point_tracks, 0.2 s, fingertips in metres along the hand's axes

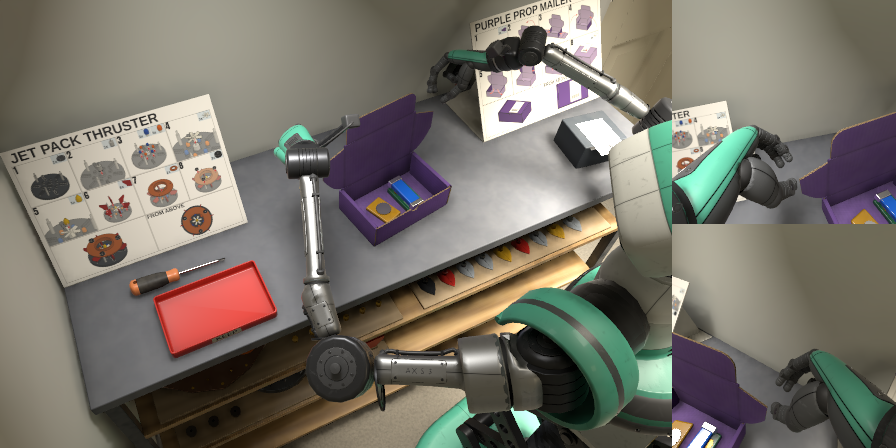R 233 -296 1276, -45 68 57, -60 -71 37, 22, tips 15 28 124, 23 66 126, 6 65 125, -10 40 66, -21 39 60. L -41 -138 1145, 29 23 93, 59 72 -37, 22, tips 15 -28 124, 24 -65 126, 6 -65 125, -10 -40 66, -22 -39 60. Base. Camera 1035, 1 -61 -79
0: (469.9, 45.8, 1.207)
1: (444.7, 97.6, 1.268)
2: (432.3, 86.0, 1.284)
3 thumb: (0.015, 0.028, 0.124)
4 index: (0.023, 0.066, 0.126)
5 middle: (0.006, 0.065, 0.125)
6 ring: (-0.010, 0.040, 0.066)
7 little: (-0.021, 0.039, 0.060)
10: (293.5, 131.8, 1.034)
11: (320.7, 161.6, 1.138)
12: (308.7, 147.7, 1.153)
13 thumb: (0.015, -0.028, 0.124)
14 index: (0.024, -0.065, 0.126)
15 middle: (0.006, -0.065, 0.125)
16 ring: (-0.010, -0.040, 0.066)
17 little: (-0.022, -0.039, 0.060)
base: (0.000, 0.000, 0.000)

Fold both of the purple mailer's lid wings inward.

0: (468.0, 53.3, 1.213)
1: (442.4, 104.2, 1.274)
2: (430.2, 92.3, 1.290)
3 thumb: (0.015, 0.028, 0.125)
4 index: (0.023, 0.065, 0.125)
10: (295.9, 134.8, 1.049)
11: (322.4, 163.9, 1.153)
12: (310.7, 150.3, 1.168)
16 ring: (-0.010, -0.040, 0.067)
17 little: (-0.021, -0.039, 0.060)
